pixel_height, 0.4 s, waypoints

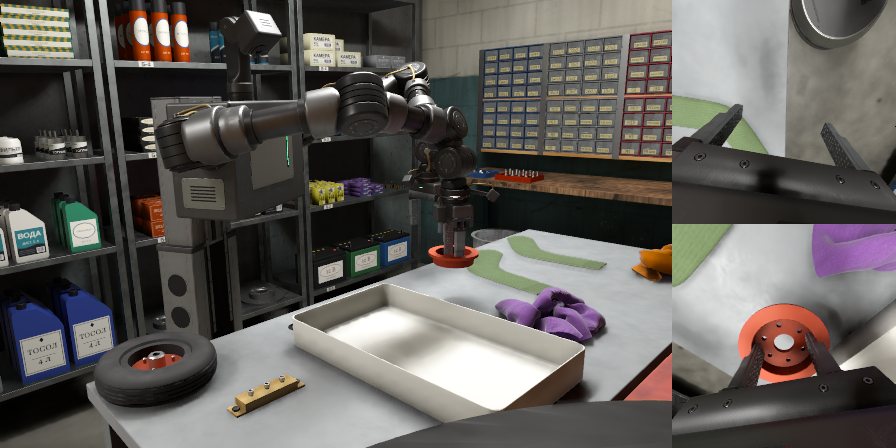R 259 344 1157, 0 100 0, 14 0 -99, 58. L 245 340 1431, 0 100 0, -49 0 87, 110. Base. Camera 460, -1 23 97, 100 3 0

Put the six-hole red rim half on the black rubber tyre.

R453252117500500500504 L426223121500501500500 B500500487
